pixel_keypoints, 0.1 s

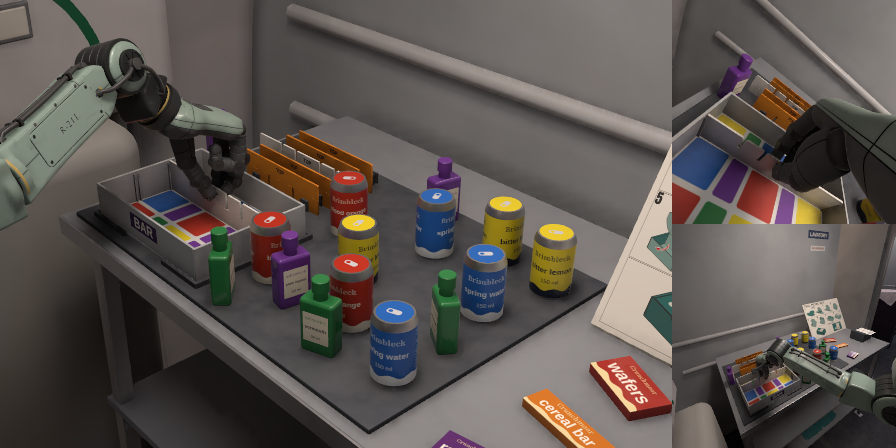R -177 -55 1396, 10 84 53, 77 -40 50, 0, tips 19 46 149, 30 66 150, 8 66 150, -13 52 68. Camera 1556, -1 -87 -49

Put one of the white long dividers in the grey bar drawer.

R364332500371449499385439501t500500500i500501500m500501500r500500500
